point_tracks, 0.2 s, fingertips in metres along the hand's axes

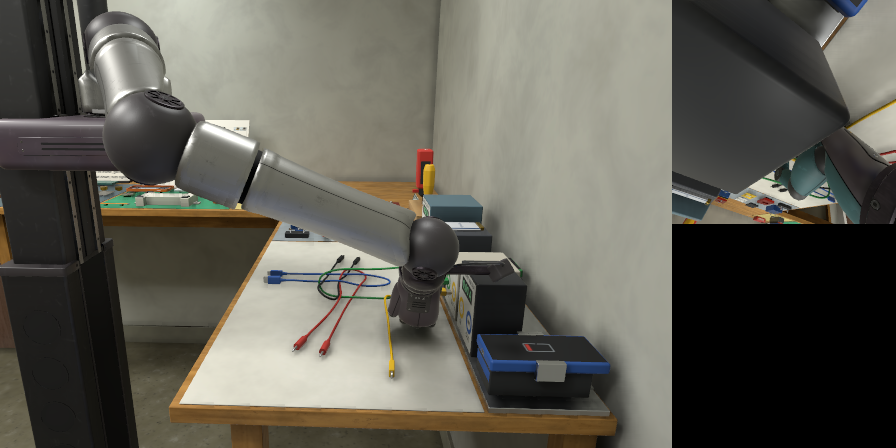R 150 115 815, 13 -14 98, -7 99 15, 0, tips 18 38 106, 19 52 108, 7 45 63, -10 42 56, -22 41 51. Base. Camera 377, 0 -96 -27
0: (425.9, 311.9, 0.697)
1: (422.6, 283.9, 0.813)
2: (421.4, 295.1, 0.816)
3 thumb: (0.018, 0.038, 0.106)
4 index: (0.019, 0.052, 0.108)
5 middle: (0.007, 0.045, 0.063)
6 ring: (-0.010, 0.042, 0.056)
7 little: (-0.022, 0.041, 0.051)
base: (0.000, 0.000, 0.000)

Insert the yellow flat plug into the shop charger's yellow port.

0: (429.7, 311.8, 0.697)
1: (425.8, 283.8, 0.813)
2: (424.6, 295.0, 0.816)
3 thumb: (0.019, 0.046, 0.101)
4 index: (0.021, 0.044, 0.102)
6 ring: (-0.011, 0.042, 0.057)
7 little: (-0.021, 0.041, 0.052)
